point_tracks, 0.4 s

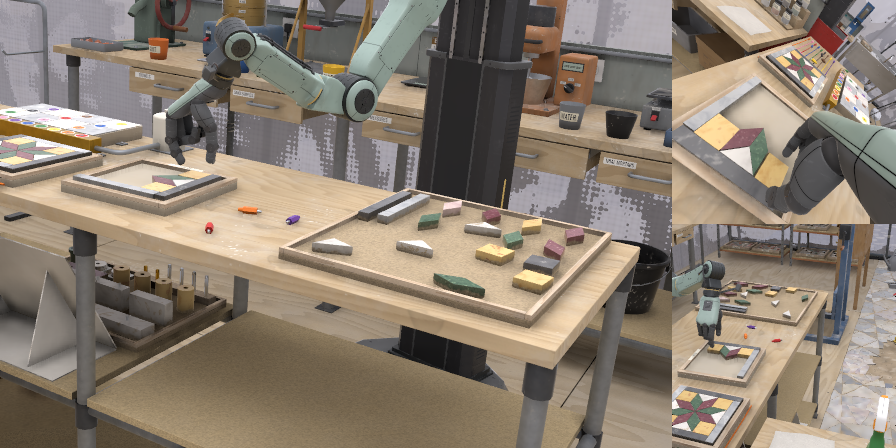R -297 -143 1874, 11 97 22, -91 1 42, 34, tips 20 19 149, 19 93 150, 8 52 90, -13 48 79. Base. Camera 535, 8 -95 -31
0: (185.5, 98.1, 1.847)
1: (204.8, 154.6, 1.862)
2: (183.2, 155.6, 1.885)
3: (0.020, 0.019, 0.149)
4: (0.019, 0.093, 0.150)
5: (0.008, 0.052, 0.090)
6: (-0.013, 0.048, 0.079)
base: (0.000, 0.000, 0.000)

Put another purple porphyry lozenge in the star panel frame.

0: (189.2, 97.6, 1.840)
1: (208.5, 154.2, 1.858)
2: (187.4, 155.3, 1.877)
3: (0.020, 0.022, 0.149)
4: (0.019, 0.090, 0.150)
5: (0.008, 0.053, 0.089)
base: (0.000, 0.000, -0.001)
